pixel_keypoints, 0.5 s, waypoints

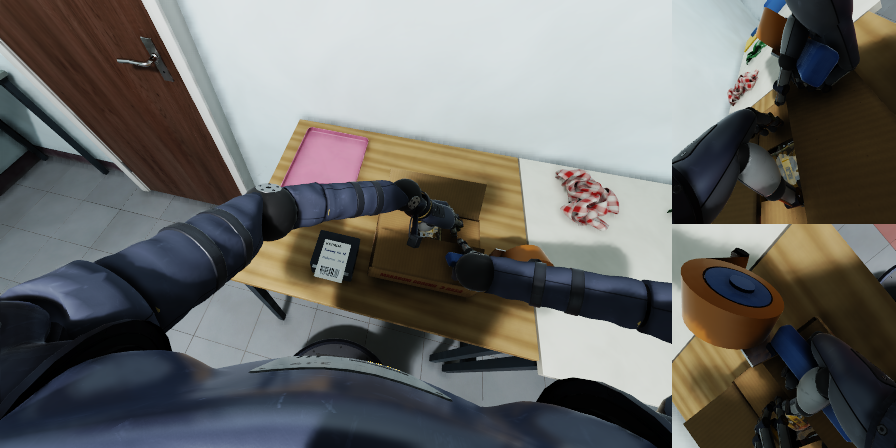R 357 69 702, 25 -54 80, 29 83 48, 0, tips -8 19 123, 19 32 84, 6 29 78, -8 24 74, -19 27 72. L 276 26 757, 10 39 91, -99 0 11, 96, tips 16 8 123, 21 -106 124, 4 -107 125, -13 -107 121, -28 -104 102. Base. Head 7 60. Camera 758, 0 -50 -87

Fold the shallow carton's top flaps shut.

R642587501633533500633542500t499505500i499499498m500499494r500499492l502500498 L606447445572487447615474460t500503500i500500500m500500500r500500500l500500500
